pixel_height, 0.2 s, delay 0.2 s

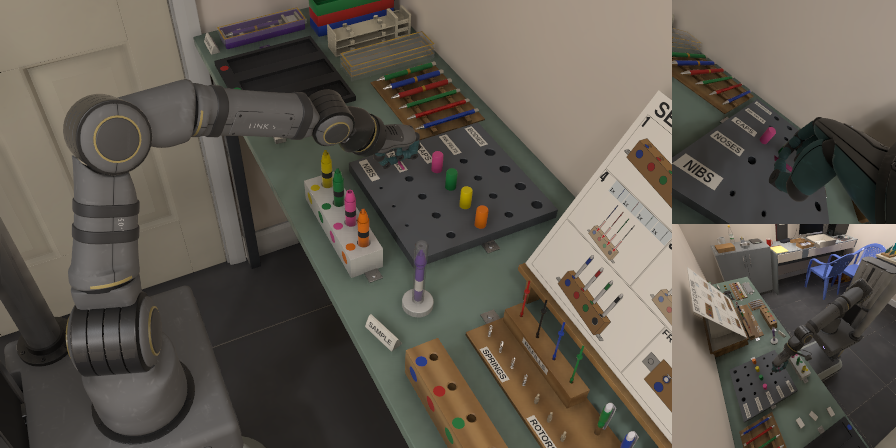R 75 806 909, 9 97 21, 94 -16 31, 0, tips 15 32 91, 16 44 91, 5 37 54. Base. Camera 872, -3 72 69, 100 4 0

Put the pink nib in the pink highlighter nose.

R395153093529520485500t501504498i501496498m500500500 B500500500
